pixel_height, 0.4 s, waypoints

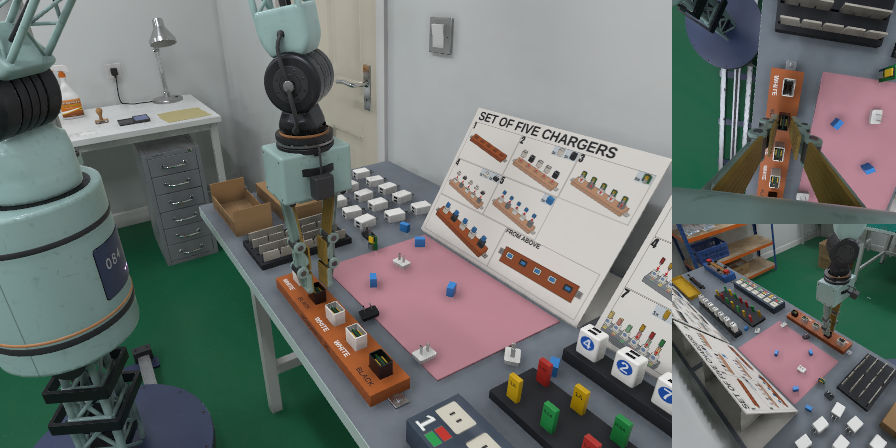R -60 468 727, 0 100 0, 88 0 48, 24. Base. Camera 536, -2 45 89, 100 5 0

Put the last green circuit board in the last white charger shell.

R354224092488492495506 B500500500
